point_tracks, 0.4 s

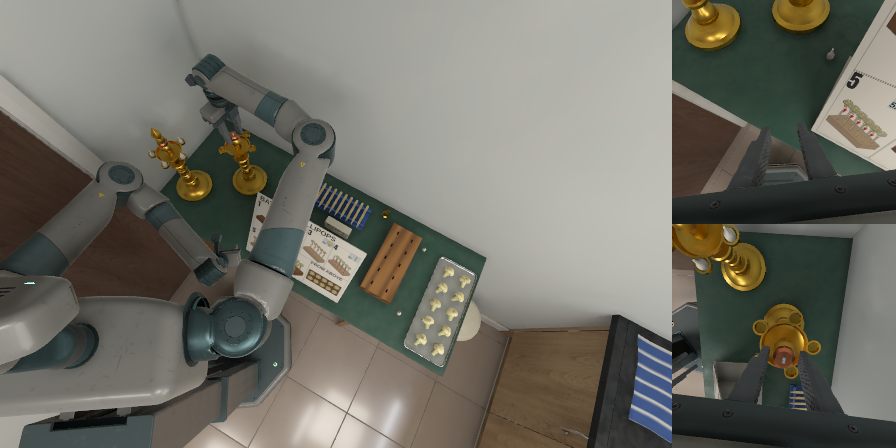R -344 -300 1034, -9 33 94, 56 -76 33, 43. L -399 91 1147, -14 -18 97, 99 -10 13, 39. Base. Camera 1227, 9 -34 -94
0: (223.5, 109.2, 0.921)
1: (226.2, 139.9, 1.023)
2: (238.6, 127.4, 1.044)
10: (220.6, 256.4, 1.030)
11: (235.8, 246.5, 1.150)
12: (219.6, 248.2, 1.143)
base: (0.000, 0.000, 0.000)

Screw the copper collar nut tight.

0: (223.5, 109.3, 0.921)
1: (234.9, 141.3, 1.025)
2: (230.0, 126.2, 1.043)
10: (220.6, 256.5, 1.030)
11: (235.8, 246.6, 1.151)
12: (219.6, 248.3, 1.143)
